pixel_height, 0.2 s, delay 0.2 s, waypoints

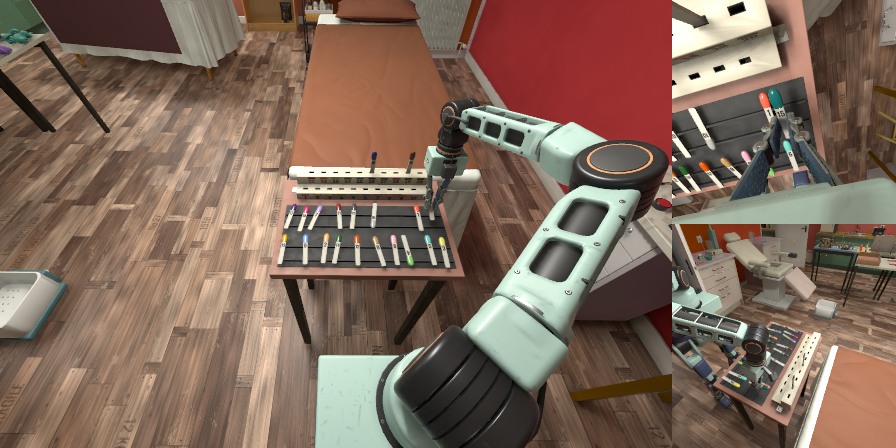R 297 644 571, 0 99 -14, 100 -1 -1, 13. Base. Camera 714, 0 80 61, 100 0 0

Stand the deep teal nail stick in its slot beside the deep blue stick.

R411186105535500501496 B500500500
